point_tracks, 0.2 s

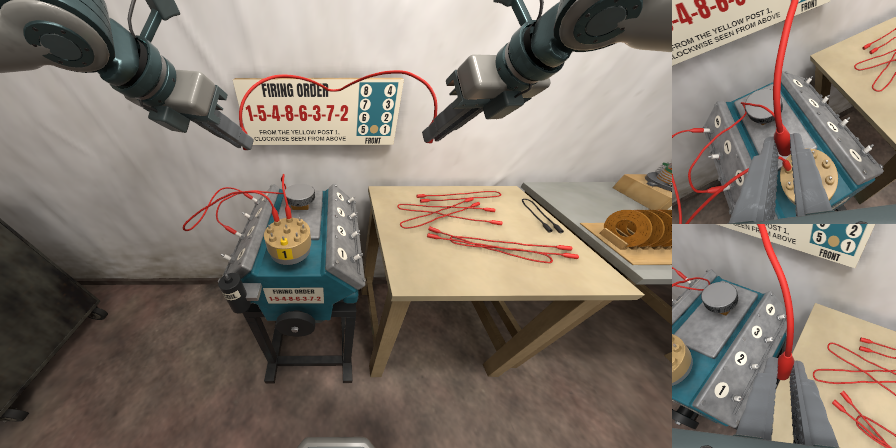R 199 -183 464, -23 13 96, 95 -16 25, 14. L -189 -167 459, 26 10 96, 93 24 -28, 14. Base. Head 0 40. Camera 574, 0 -76 -65
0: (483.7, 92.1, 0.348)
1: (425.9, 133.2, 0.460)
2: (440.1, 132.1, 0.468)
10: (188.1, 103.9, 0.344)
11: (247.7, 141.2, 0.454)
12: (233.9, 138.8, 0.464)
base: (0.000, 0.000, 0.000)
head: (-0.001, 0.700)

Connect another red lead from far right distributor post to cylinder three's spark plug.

0: (449.5, 112.7, 0.423)
1: (411.1, 145.3, 0.537)
2: (419.0, 145.9, 0.541)
10: (227.8, 146.5, 0.409)
11: (271.8, 168.8, 0.518)
12: (264.8, 167.1, 0.525)
head: (0.000, 0.699)
